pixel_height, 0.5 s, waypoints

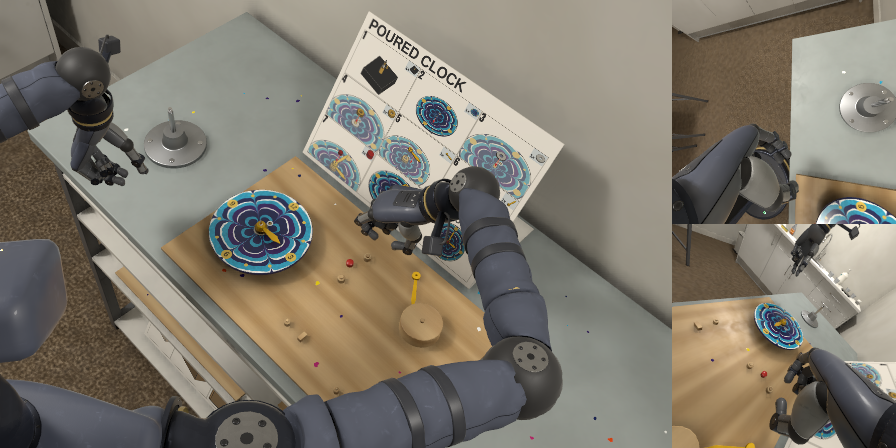R 147 1031 726, -3 100 2, -90 -4 44, 12, tips 18 28 107, 18 66 108, 6 43 74, -10 40 66, -21 39 59. L -276 966 805, 57 82 -8, 81 -58 -11, 32, tips 15 -23 124, 24 -70 125, 6 -70 125, -10 -41 66, -22 -39 60. Base. Camera 1112, 5 80 59, 100 -6 0

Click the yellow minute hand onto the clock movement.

R419262048500533499501t500500500i500500500m500500500r500500500l500500500 L129170147500500500501t500500500i500500500m500500500r500500499l501500499 B500500501
